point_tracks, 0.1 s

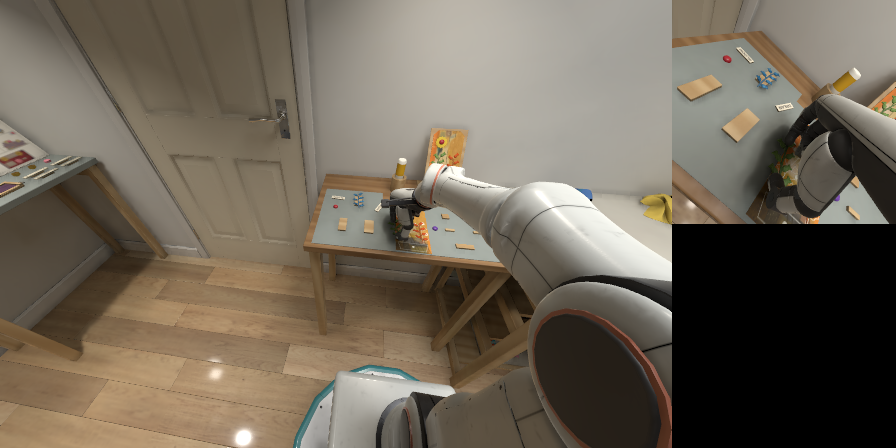R 201 14 752, 1 72 69, -5 -69 72, 35, tips 23 28 163, 22 105 164, 9 62 106, -14 57 94, -30 55 85. Base. Camera 536, 0 -73 -69
0: (402.0, 198.6, 0.669)
1: (397.0, 233.0, 0.732)
2: (393.0, 221.6, 0.772)
3: (0.023, 0.028, 0.163)
4: (0.022, 0.105, 0.164)
5: (0.009, 0.062, 0.106)
6: (-0.014, 0.057, 0.094)
7: (-0.030, 0.055, 0.085)
base: (0.000, 0.000, 0.000)

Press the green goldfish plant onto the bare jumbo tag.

0: (403.1, 199.0, 0.670)
1: (398.0, 233.5, 0.733)
2: (394.1, 221.5, 0.774)
3: (0.023, 0.026, 0.163)
4: (0.022, 0.106, 0.164)
5: (0.009, 0.061, 0.106)
7: (-0.030, 0.055, 0.084)
